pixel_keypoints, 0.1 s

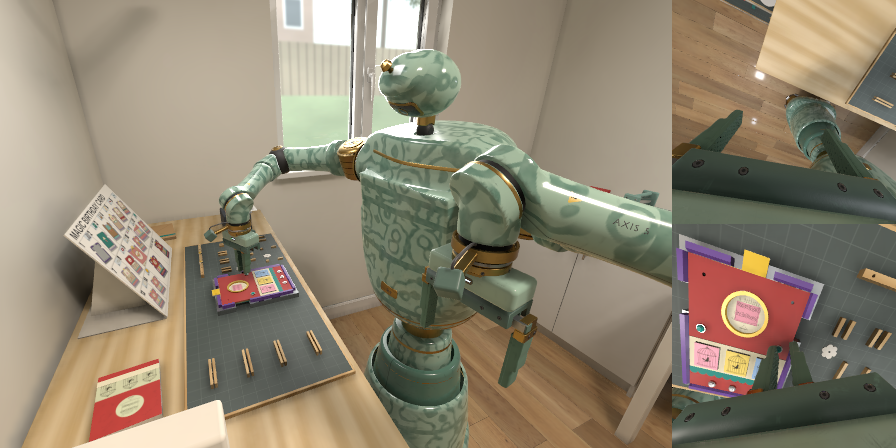R -277 133 975, -1 92 38, -80 -23 55, 17. L 166 155 422, 0 92 39, -56 -33 76, 110. Base. Camera 555, 1 -92 -39

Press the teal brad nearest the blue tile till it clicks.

R403512505 L642556500 B500500500
